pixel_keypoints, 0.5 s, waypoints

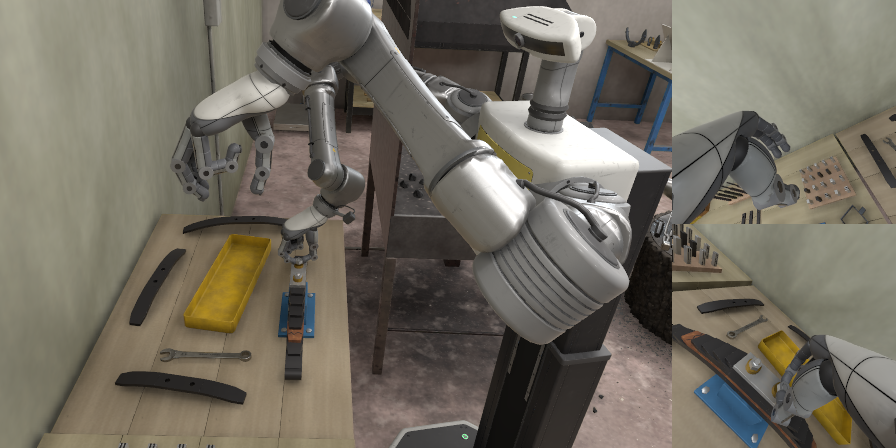R -91 94 1364, -4 85 52, -98 6 -18, 3, tips 18 38 121, 19 65 123, 7 48 68, -11 46 60. L -131 -50 678, -5 85 52, 98 -6 19, 49, tips 13 -18 134, 25 -83 135, 6 -83 135, -11 -44 71. Base. Camera 939, 5 -85 -52

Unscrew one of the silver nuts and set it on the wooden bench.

R462493500462553502461558496t501508498i502491496m500500501r500499501 L387296502422437502362441501t500500500i500500500m500500500r500500500 B500500501
